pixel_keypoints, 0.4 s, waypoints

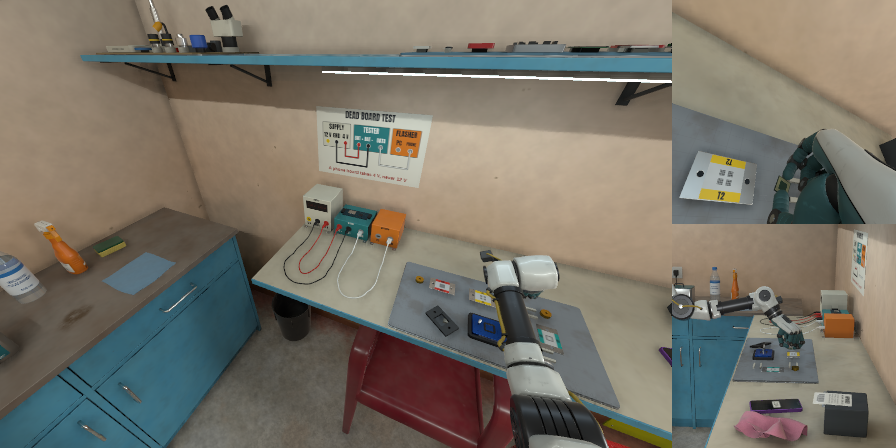R 506 220 744, 1 82 57, 71 -40 58, 5, tips 18 32 106, 18 61 108, 6 44 65, -10 41 58, -22 41 53. Base. Camera 653, 0 -82 -57

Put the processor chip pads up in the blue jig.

R678588426660637434660630431t499503499i500496498m500501500r500501499l500500500 B500500500
